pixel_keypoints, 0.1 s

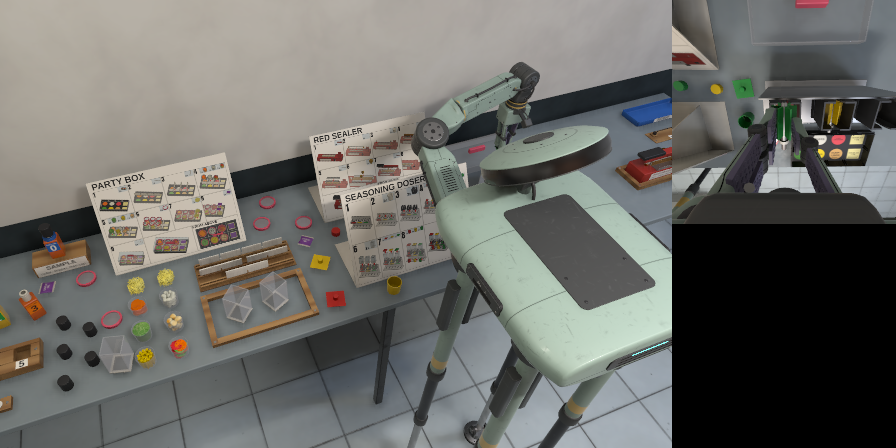R 559 -271 1766, 0 68 73, 94 -25 24, 18. Base. Camera 2107, 0 -69 -72

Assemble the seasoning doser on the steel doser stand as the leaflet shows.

R690328506676374507684371505 B500500500
